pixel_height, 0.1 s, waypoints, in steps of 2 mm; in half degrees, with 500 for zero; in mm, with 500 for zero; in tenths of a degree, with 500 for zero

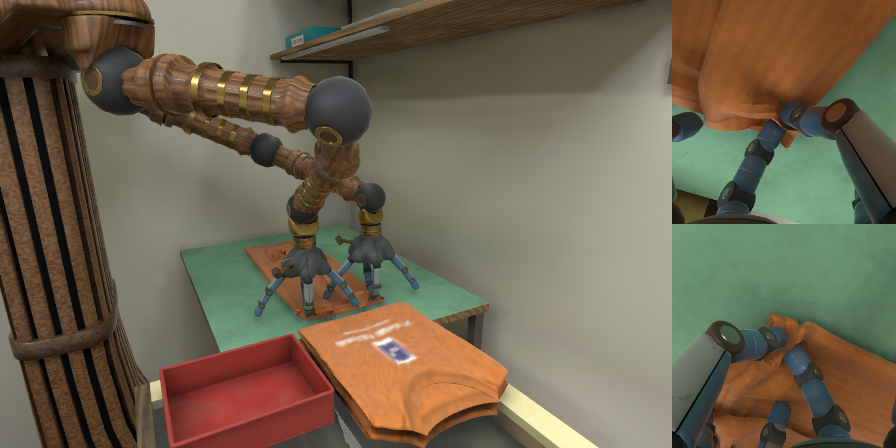R -92 537 1036, -1 100 0, -17 0 98, 2, tips 0 -9 177, 131 0 169, 0 12 178, -131 0 169. L 88 536 1125, 1 100 1, -18 -1 98, 2, tips 0 10 178, 132 0 168, -1 -12 177, -132 0 168. Base. Camera 1377, -1 28 96, 100 3 0

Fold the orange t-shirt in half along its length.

R307308419500502500498t500513492i489500506m500480487r511500506 L370292420500500500498t500486491i490500506m501520487r511500507 B500500500
